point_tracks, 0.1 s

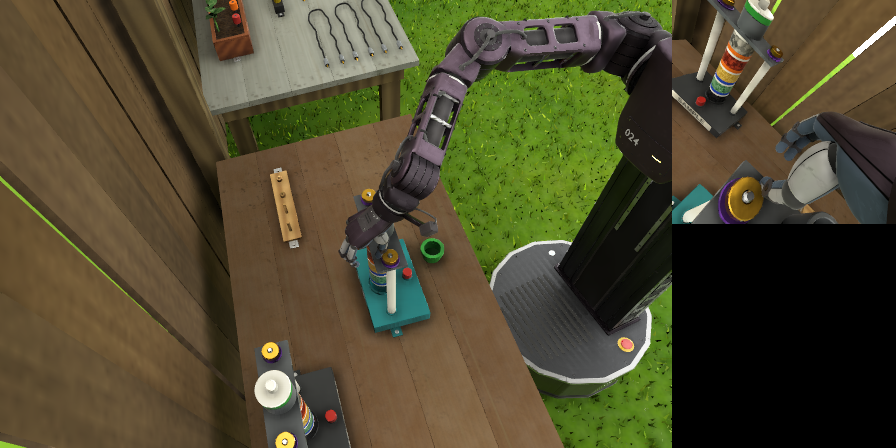R 60 59 920, 11 55 83, -94 32 -9, 32, tips 18 20 104, 20 65 105, 5 65 105, -9 34 55, -18 33 50. Base. Camera 1099, -10 -54 -83
0: (362.7, 219.2, 0.820)
1: (379.3, 249.8, 0.922)
2: (353.6, 258.8, 0.917)
3: (0.018, 0.020, 0.104)
4: (0.020, 0.065, 0.105)
5: (0.005, 0.065, 0.105)
6: (-0.009, 0.034, 0.055)
7: (-0.018, 0.033, 0.050)
base: (0.000, 0.000, 0.000)

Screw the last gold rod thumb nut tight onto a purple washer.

0: (378.3, 215.3, 0.821)
1: (394.9, 245.6, 0.924)
2: (366.0, 255.9, 0.918)
3: (0.008, 0.013, 0.104)
7: (-0.017, 0.033, 0.050)
base: (0.000, 0.000, -0.001)
